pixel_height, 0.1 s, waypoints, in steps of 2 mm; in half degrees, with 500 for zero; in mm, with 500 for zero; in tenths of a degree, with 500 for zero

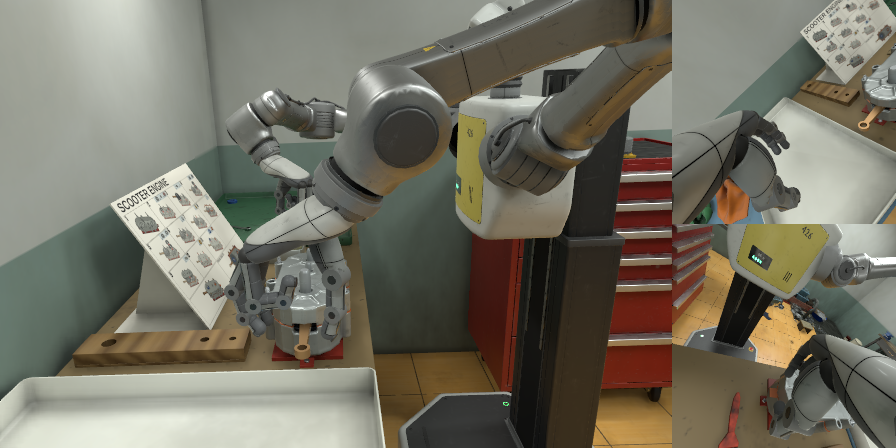R -92 295 999, 0 100 -2, 90 -1 -44, 23, tips 15 23 123, 17 79 124, 7 47 81, -11 43 72. L -52 240 435, 0 100 0, 97 0 -26, 58, tips 13 -14 134, 26 -88 135, 7 -88 135, -11 -44 71. Base. Camera 1243, -1 30 96, 100 4 0

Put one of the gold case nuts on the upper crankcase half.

R295207474501525499490t501506500i501491500m500500500r500500500 L294322501500501500501t500500500i500500500m500498500r500500500 B500500500
